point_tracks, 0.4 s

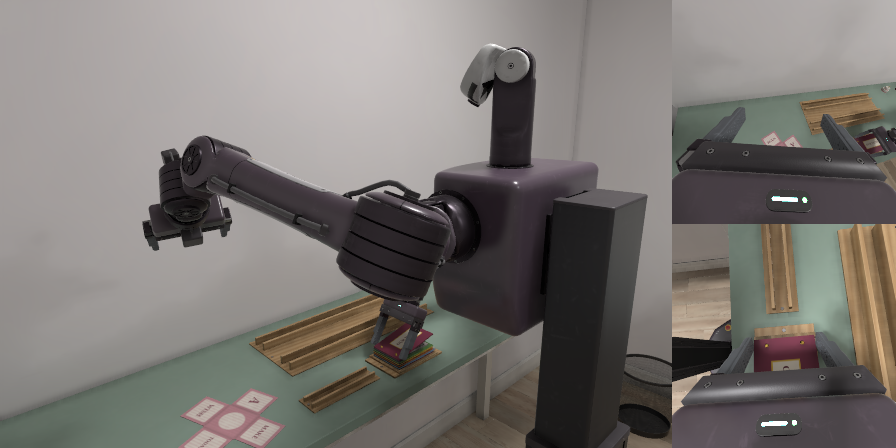R 134 310 1187, -38 92 -10, -63 -18 76, 89. L -266 23 856, -25 35 90, 93 -19 33, 110. Base. Camera 648, -3 -97 -25
0: (405.7, 301.6, 1.200)
1: (404.3, 354.5, 1.146)
2: (373.3, 338.2, 1.229)
10: (186.3, 210.8, 0.748)
11: (224.7, 228.5, 0.877)
12: (151.2, 242.9, 0.835)
base: (0.000, 0.000, 0.000)

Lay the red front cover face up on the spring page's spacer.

0: (408.5, 303.1, 1.208)
1: (404.8, 354.7, 1.150)
2: (374.9, 339.2, 1.230)
10: (186.2, 210.8, 0.748)
11: (224.6, 228.6, 0.877)
12: (151.2, 242.9, 0.835)
